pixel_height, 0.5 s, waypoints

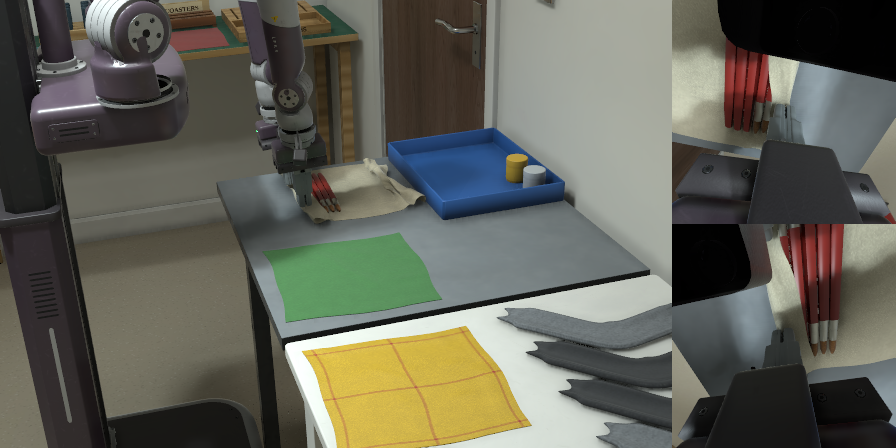R -96 740 1658, 3 100 9, 96 -5 26, 2. L -128 739 1766, 10 99 -5, -96 8 -26, 1. Base. Camera 766, -2 43 90, 100 5 0

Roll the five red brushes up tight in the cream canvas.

R310200031500501499504 L290178032500500501505 B499500500
